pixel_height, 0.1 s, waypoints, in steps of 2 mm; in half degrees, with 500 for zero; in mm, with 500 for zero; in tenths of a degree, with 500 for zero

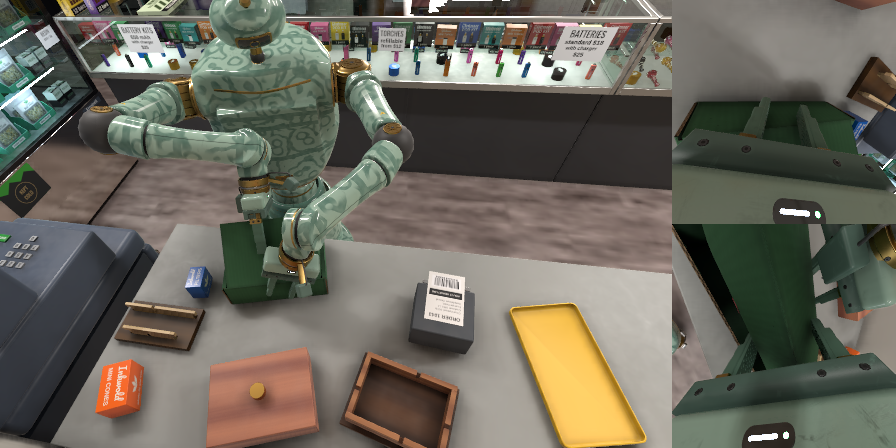R -206 646 480, 3 86 -51, 7 -51 -86, 73. L -168 700 378, -37 92 -11, -93 -38 -2, 39. Base. Camera 1601, -5 78 63, 100 6 0

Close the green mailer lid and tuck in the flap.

R265245470500500500500 L280290450500501500501 B500500500
